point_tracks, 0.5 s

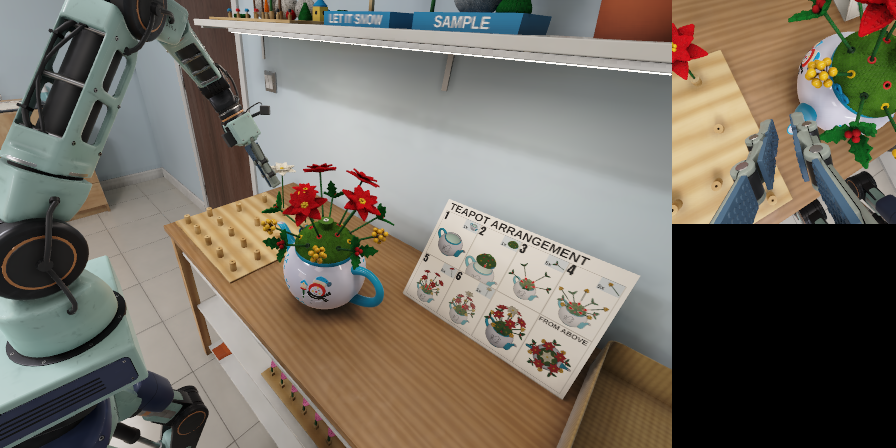R -182 -126 898, 44 80 42, 49 17 -85, 17. Base. Camera 666, 4 -84 -53
0: (247.1, 139.8, 0.848)
1: (268.5, 177.9, 0.914)
2: (272.6, 178.7, 0.882)
base: (0.000, 0.000, 0.000)

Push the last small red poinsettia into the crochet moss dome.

0: (259.2, 165.8, 0.987)
1: (281.6, 192.1, 1.065)
2: (283.4, 195.9, 1.033)
